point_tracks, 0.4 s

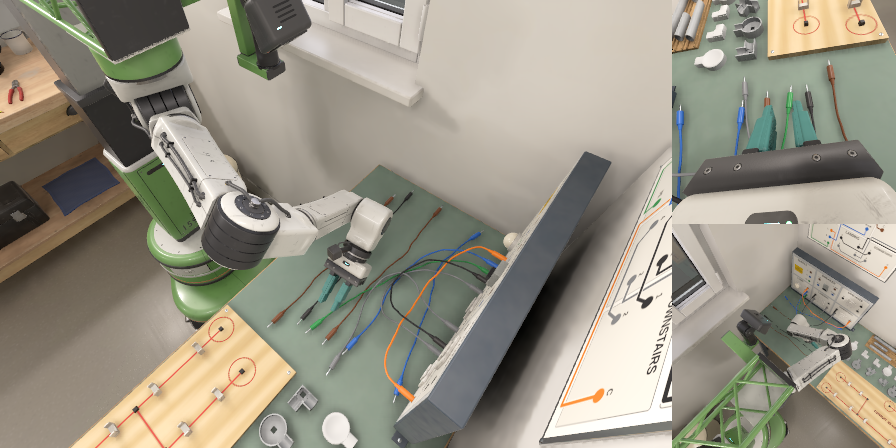R -15 185 808, -44 88 17, -80 -47 36, 26. Base. Camera 1691, -2 -58 -81
0: (351.6, 257.1, 0.788)
1: (336.6, 305.7, 0.800)
2: (321.4, 295.0, 0.817)
base: (0.000, 0.000, 0.000)

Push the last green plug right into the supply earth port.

0: (351.3, 263.7, 0.795)
1: (333.4, 310.4, 0.810)
2: (319.5, 298.5, 0.828)
